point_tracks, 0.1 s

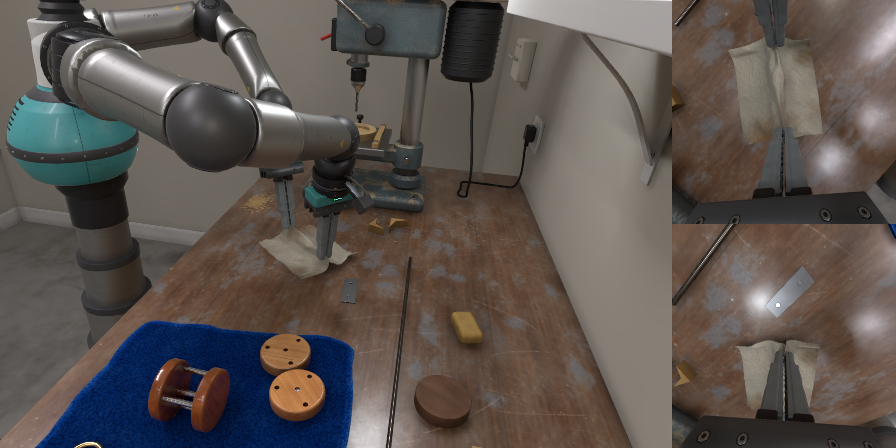R -22 51 831, -11 81 57, -84 24 -49, 2. L -99 -4 931, 9 96 26, -83 22 -51, 2. Camera 466, 4 -89 -46
0: (329.7, 195.7, 0.762)
1: (328.3, 249.2, 0.836)
2: (318.2, 252.3, 0.826)
10: (280.0, 163.2, 0.899)
11: (282.6, 222.0, 0.925)
12: (292.1, 219.7, 0.936)

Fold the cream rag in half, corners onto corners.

0: (317.6, 183.8, 0.737)
1: (316.6, 240.2, 0.810)
2: (305.3, 243.4, 0.799)
10: (268.2, 152.0, 0.874)
11: (270.4, 212.9, 0.899)
12: (280.8, 210.6, 0.911)
